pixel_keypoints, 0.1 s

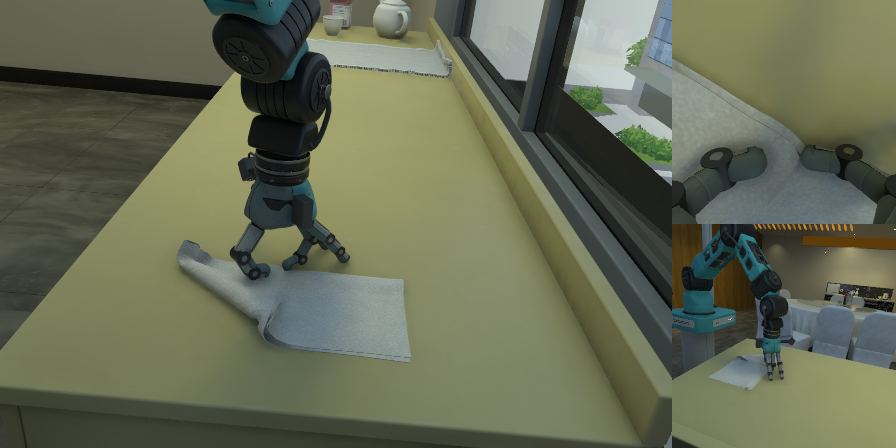R -71 59 731, -9 89 44, 79 -20 57, 18, tips 0 -17 107, 19 86 108, 0 16 108, -19 86 108. Camera 385, 8 -89 -45

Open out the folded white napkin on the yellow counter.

R443436499428579503448570495t500504499i500495504m500494497r500495504
